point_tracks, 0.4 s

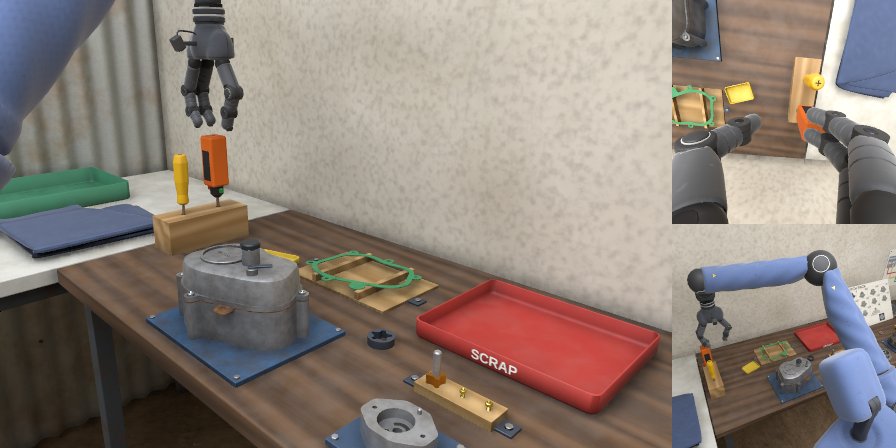R -241 -211 1126, -1 95 30, -71 -21 67, 57, tips 0 -41 176, 15 39 177, -15 39 177. Camera 1238, 0 -95 -31
0: (210.2, 54.0, 1.090)
1: (225.2, 118.8, 1.100)
2: (203.0, 115.4, 1.152)
3: (0.000, -0.041, 0.176)
4: (0.015, 0.039, 0.177)
5: (-0.015, 0.039, 0.177)

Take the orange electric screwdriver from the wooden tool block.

0: (198.0, 56.5, 1.135)
1: (213.2, 118.9, 1.144)
2: (191.0, 115.0, 1.200)
3: (0.000, -0.044, 0.176)
4: (0.015, 0.042, 0.178)
5: (-0.015, 0.042, 0.178)
